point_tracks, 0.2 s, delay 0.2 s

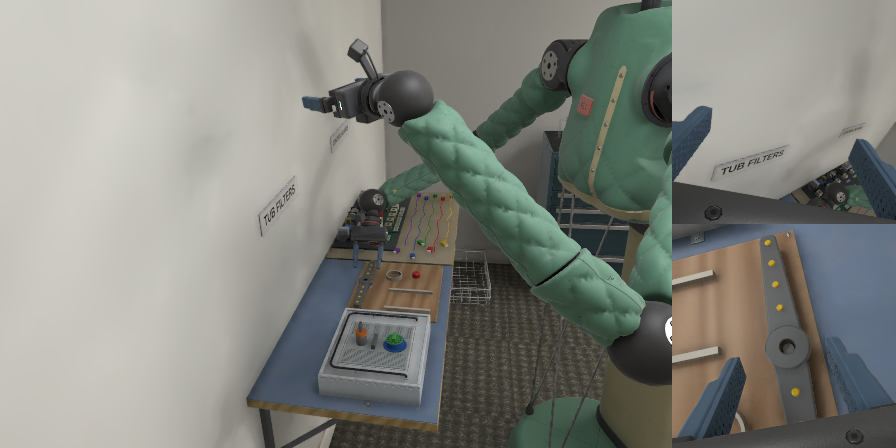R 98 129 1697, -10 96 -26, -97 -4 24, 65. L -1 -246 1002, -53 -25 81, 82 -39 41, 110. Camera 884, -7 -91 -41
0: (369.1, 227.1, 1.727)
1: (379.0, 264.2, 1.686)
2: (352.9, 262.7, 1.707)
10: (371.4, 95.3, 0.904)
11: (362.0, 82.1, 1.029)
12: (304.9, 102.3, 0.975)

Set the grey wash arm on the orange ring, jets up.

0: (368.1, 238.6, 1.723)
1: (377.9, 276.1, 1.682)
2: (351.8, 274.5, 1.702)
10: (371.3, 95.5, 0.904)
11: (361.9, 82.2, 1.028)
12: (304.8, 102.4, 0.975)
